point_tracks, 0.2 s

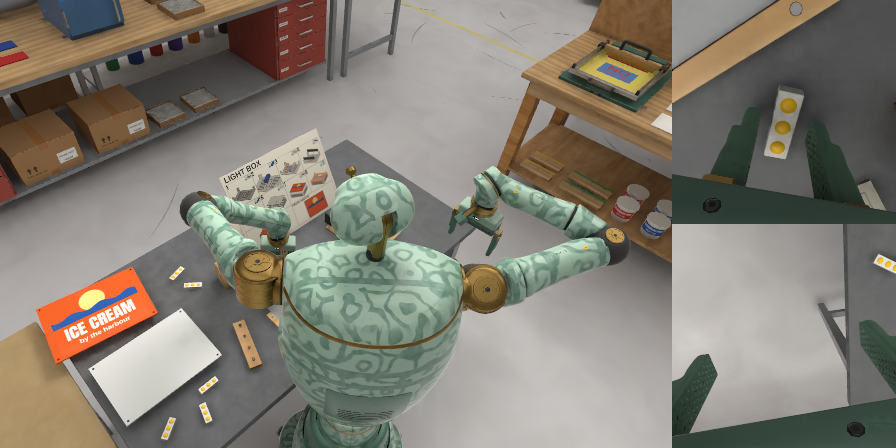R 377 45 1344, -5 68 73, -75 -50 42, 110. L -191 134 1615, -6 69 73, -100 -2 -6, 36. Base. Camera 1305, 5 -68 -73
0: (481.0, 208.7, 1.257)
1: (490.0, 251.2, 1.317)
2: (449.5, 227.2, 1.372)
10: (277.3, 239.2, 1.528)
11: (269.8, 262.6, 1.613)
12: (286.5, 262.9, 1.617)
base: (0.000, 0.000, 0.000)

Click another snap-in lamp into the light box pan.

0: (481.0, 208.8, 1.257)
1: (489.9, 251.3, 1.317)
2: (449.5, 227.2, 1.371)
10: (277.3, 240.0, 1.530)
11: (269.9, 263.1, 1.616)
12: (286.6, 263.4, 1.620)
